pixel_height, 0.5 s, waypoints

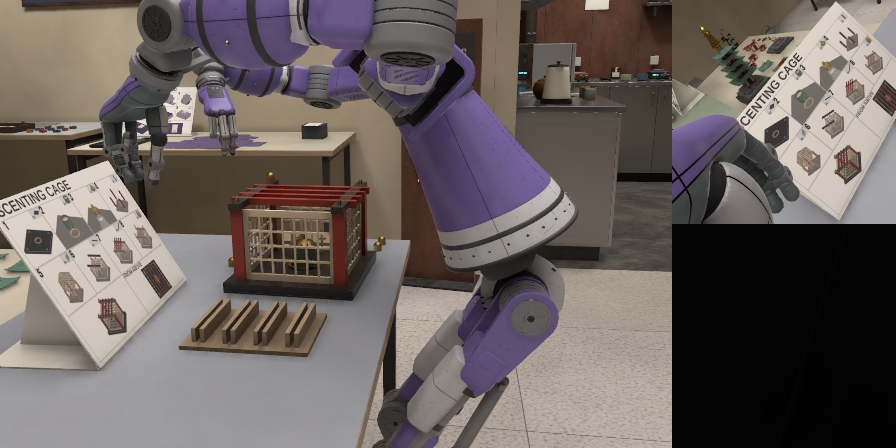R -247 207 1488, 1 100 0, 32 0 -95, 32, tips 14 23 124, 24 71 125, 6 70 126, -10 40 66. L -268 159 913, 0 100 0, 82 0 -57, 24, tips 15 -27 125, 24 -66 125, 6 -66 125, -10 -40 66. Base. Camera 481, -1 25 97, 100 2 0

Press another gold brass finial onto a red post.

R225147274500496500499t500500500i500500500m500500500r500500500 L142172322t500500500r500500500 B500500500
